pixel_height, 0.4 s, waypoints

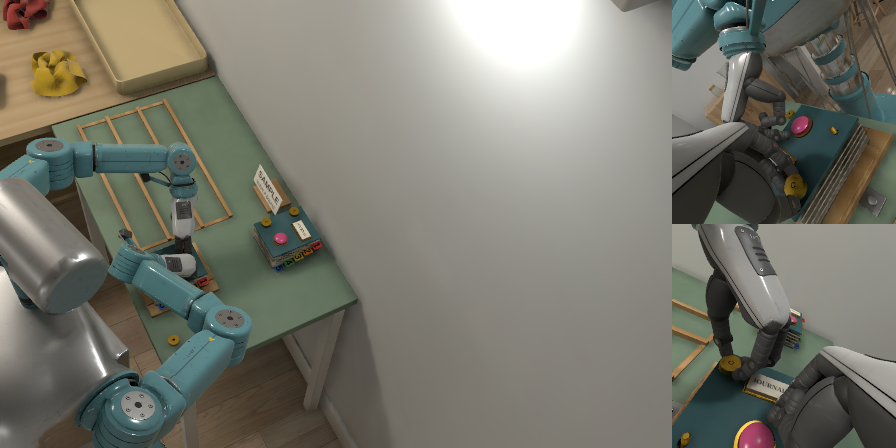R -178 1588 909, -6 97 24, 97 0 26, 0, tips 21 44 80, 19 39 120, 6 43 74. L -178 1582 991, 1 100 -1, -22 1 98, 12, tips 10 -33 123, 25 -63 126, 5 -57 124. Base. Camera 1665, 10 82 56, 99 -12 0

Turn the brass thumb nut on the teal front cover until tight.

R178274074499500500500t500500500i498505502m500500501 L181243082501536500488t504481494i498514496m501503498 B500500500
